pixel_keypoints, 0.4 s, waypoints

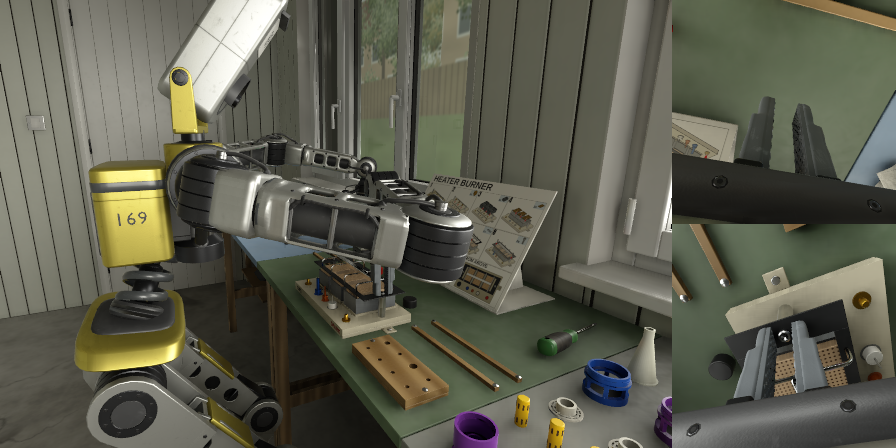R 96 132 800, 2 97 24, -95 10 -29, 15. L 94 32 1221, 1 97 23, -42 -20 88, 17. Base. Camera 398, -1 -97 -23

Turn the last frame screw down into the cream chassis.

R545510500550593497540595503 B500500500
